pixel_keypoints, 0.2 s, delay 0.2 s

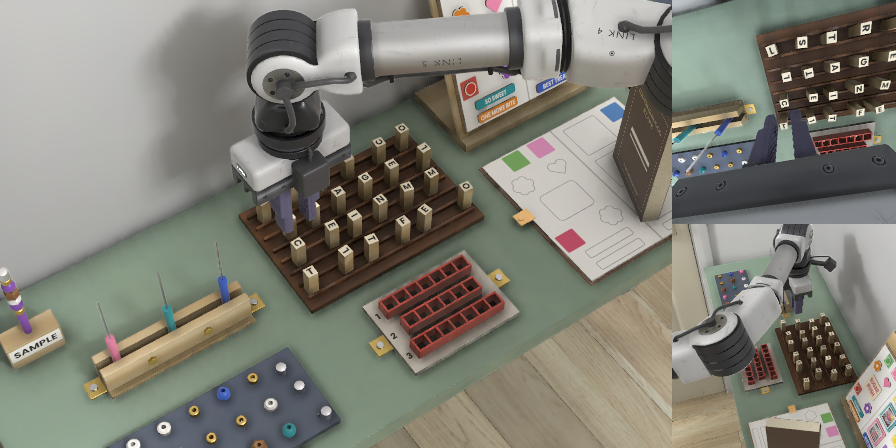R -42 -11 1172, 2 61 79, 82 -46 34, 18. Camera 1769, -2 -61 -79

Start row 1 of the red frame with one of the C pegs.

R455382510446507510475482510
